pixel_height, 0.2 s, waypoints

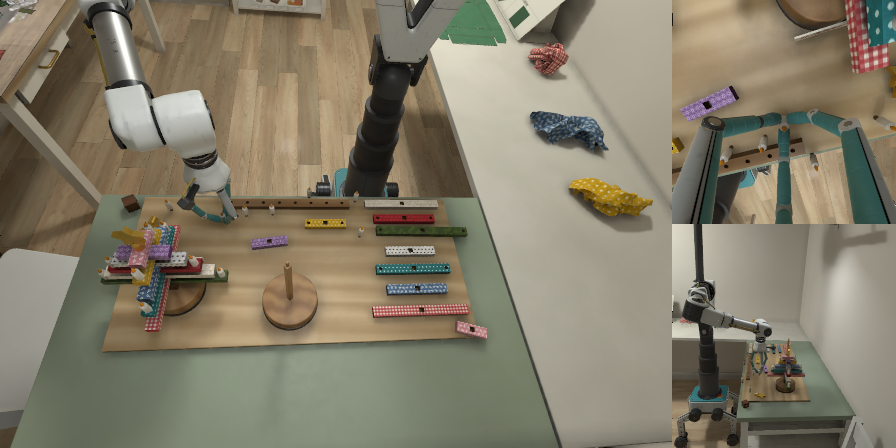R -199 677 410, 0 100 0, -73 0 68, 7, tips 0 -10 199, 9 5 199, -9 5 199. Base. Camera 740, 8 85 51, 100 -9 0

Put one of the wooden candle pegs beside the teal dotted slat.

R257224072500504500493t500510497i487492494m513493495 B500500500
